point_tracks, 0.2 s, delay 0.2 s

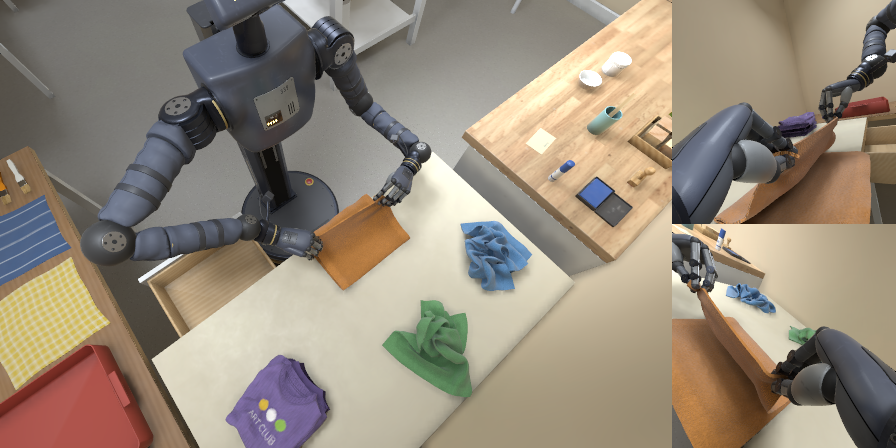R -60 62 986, 46 29 84, 86 9 -50, 0, tips 15 41 126, 22 54 127, 3 49 125, -13 47 122, -28 49 109. L 139 -84 1052, -67 68 30, 8 -34 94, 0, tips 15 -44 124, 23 -52 126, 1 -51 126, -13 -47 121, -27 -49 109. Base. Camera 1839, 2 -38 -92
0: (293.7, 232.5, 0.885)
1: (313.0, 242.7, 0.991)
2: (318.4, 243.4, 0.981)
3: (0.015, 0.041, 0.126)
4: (0.022, 0.054, 0.127)
5: (0.003, 0.049, 0.125)
6: (-0.013, 0.047, 0.122)
7: (-0.028, 0.049, 0.109)
10: (404.1, 170.6, 1.016)
11: (377.3, 196.5, 1.061)
12: (377.6, 198.1, 1.042)
13: (0.015, -0.044, 0.124)
14: (0.023, -0.052, 0.126)
15: (0.001, -0.051, 0.126)
16: (-0.013, -0.047, 0.121)
17: (-0.027, -0.049, 0.109)
base: (0.000, 0.000, 0.000)

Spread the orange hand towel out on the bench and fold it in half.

0: (287.0, 225.5, 0.929)
1: (308.4, 239.6, 1.027)
2: (313.2, 240.3, 1.015)
3: (0.020, 0.081, 0.104)
4: (0.018, 0.028, 0.115)
5: (0.005, 0.040, 0.120)
7: (-0.028, 0.048, 0.109)
10: (396.5, 170.2, 1.041)
11: (371.7, 195.4, 1.096)
12: (370.5, 196.4, 1.078)
13: (0.020, -0.078, 0.105)
14: (0.018, -0.028, 0.115)
15: (0.005, -0.039, 0.120)
